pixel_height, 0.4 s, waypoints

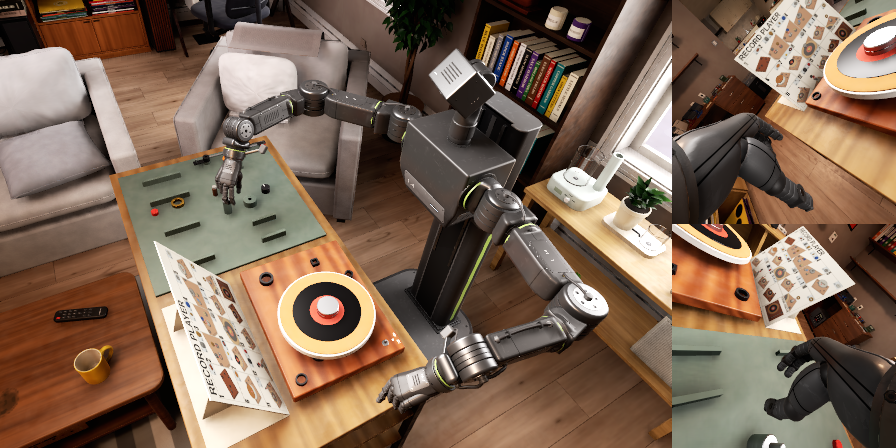R -250 931 981, 0 100 0, -28 0 -96, 38, tips 13 14 104, 20 65 105, 5 64 105, -8 34 56, -18 33 50. L 188 889 363, 0 100 0, 99 0 14, 53, tips 13 6 105, 13 -84 105, 5 -37 62, -8 -33 55, -18 -33 50. Base. Camera 1067, 4 73 69, 100 -6 0

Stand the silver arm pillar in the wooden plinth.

R223187116500500500501t500500500i500500500m500501500r500501500l500500500 L400396178500500500499t500500500i499500500m500500500r500500500l501500500 B500500500
